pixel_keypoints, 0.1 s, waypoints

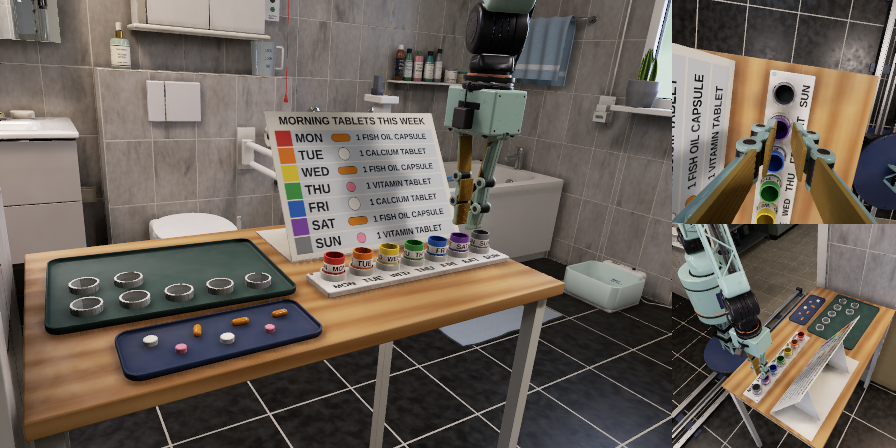R 259 -18 969, -6 95 32, 51 30 -81, 23. Camera 356, 6 -95 -30

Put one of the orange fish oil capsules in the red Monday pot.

R623397459607487460622497458
